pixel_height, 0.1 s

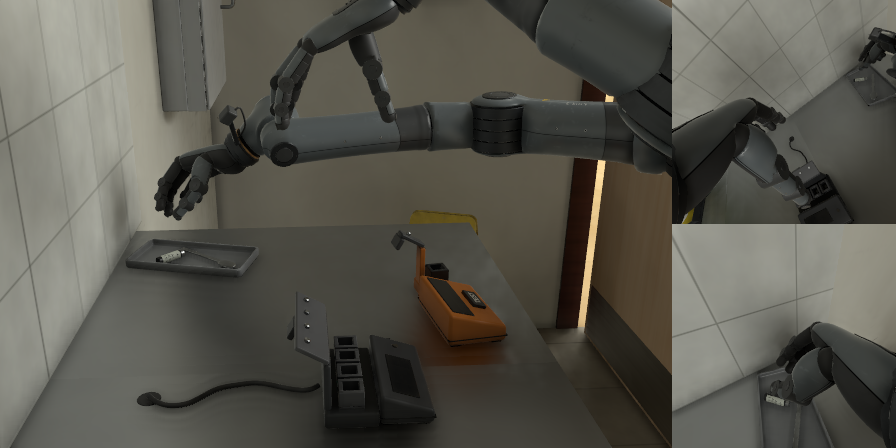R -271 389 1118, -46 76 -47, -72 -1 69, 22, tips 17 27 124, 25 67 124, 6 66 125, -13 41 66. L -2 170 812, 0 100 0, 100 0 5, 96, tips 17 13 122, 29 -106 123, 6 -107 125, -18 -107 121. Camera 481, 0 35 94, 100 1 0

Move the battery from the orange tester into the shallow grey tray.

R182186128500500500501t500500500i500500500m500500500r500500499 L335111311
